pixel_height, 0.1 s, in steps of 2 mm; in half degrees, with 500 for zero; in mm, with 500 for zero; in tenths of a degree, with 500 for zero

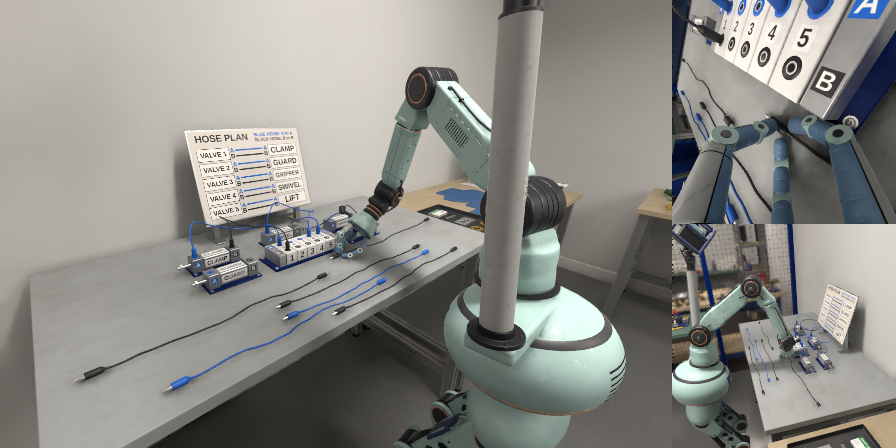R 29 456 942, -61 69 -39, 57 72 39, 17, tips 0 -18 146, 16 5 145, -15 4 145. Base. Camera 1321, 1 36 93, 100 -3 0

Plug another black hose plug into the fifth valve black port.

R340252431500500500506t500499500i501507502m498508502 B500500500
